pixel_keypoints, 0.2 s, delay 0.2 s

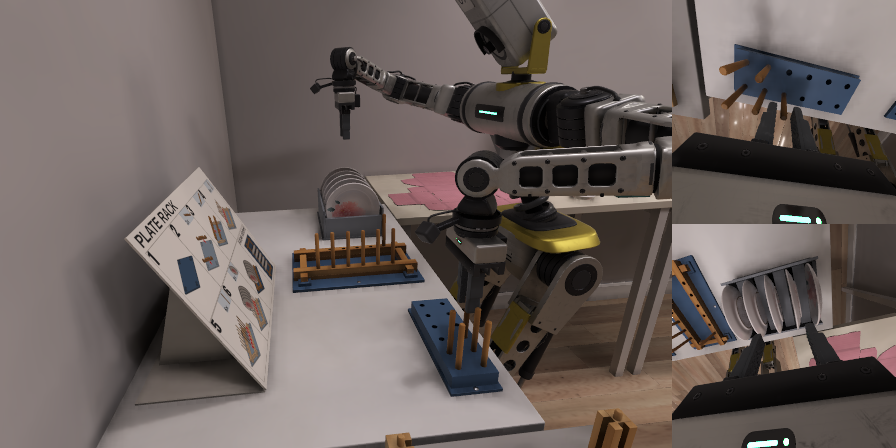R 27 -273 1190, 3 94 35, -10 -35 93, 58. L 215 124 640, 3 94 35, -10 -35 93, 21. Base. Camera 447, -3 -94 -35

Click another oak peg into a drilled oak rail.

R507302500 L634558531622643528633665530 B500500500
